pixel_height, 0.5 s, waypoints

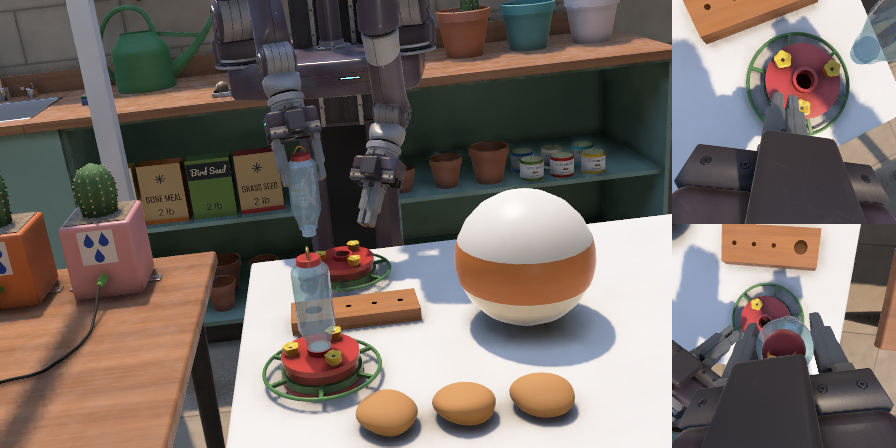R -102 398 1357, 14 90 -42, -95 0 -31, 56. L 6 510 1396, -32 79 -53, -86 -1 51, 5. Camera 616, -4 34 94, 99 11 0

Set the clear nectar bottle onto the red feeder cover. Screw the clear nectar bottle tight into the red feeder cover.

R336188185499488499493 L368227091494502502503
